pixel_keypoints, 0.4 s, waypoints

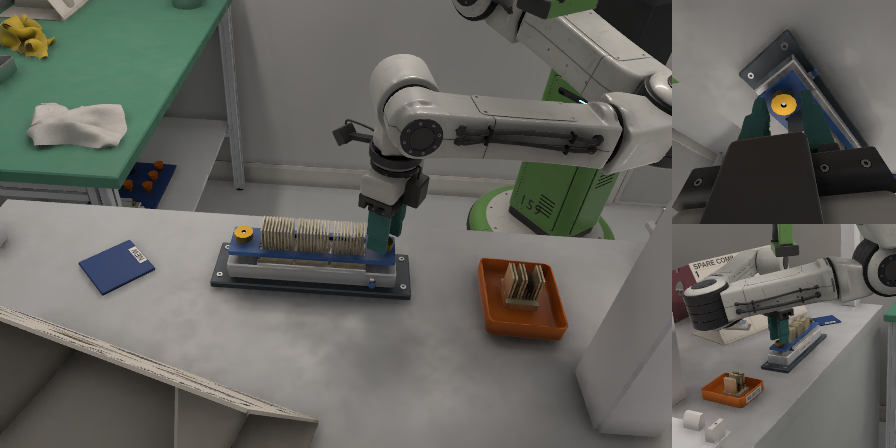R 71 16 787, -4 76 65, -52 54 -66, 36. Base. Camera 608, 4 -76 -65

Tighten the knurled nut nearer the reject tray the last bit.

R556421507550515492543526522 B500500500
